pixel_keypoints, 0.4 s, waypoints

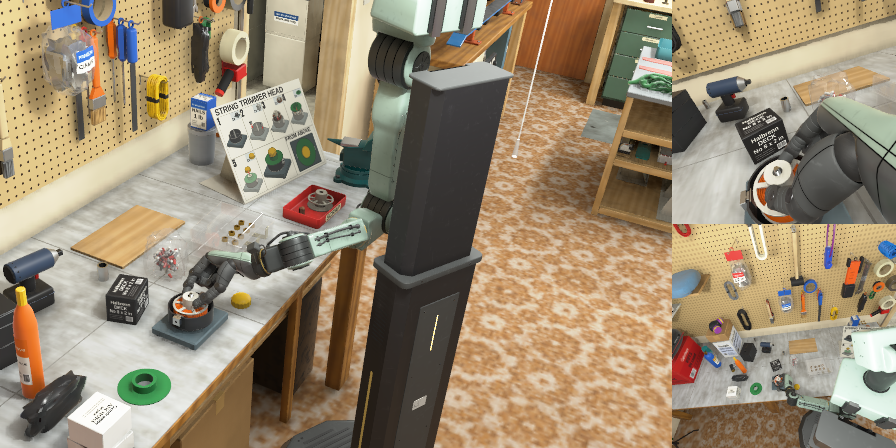R -326 164 1726, -67 74 -10, -61 -46 65, 16, tips 20 32 148, 20 80 150, 8 54 76, -13 51 67. Base. Camera 1128, 10 -86 -50

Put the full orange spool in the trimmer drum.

R393550501362615500353601503t500499500i500501500m500499500r500500500 B500500500
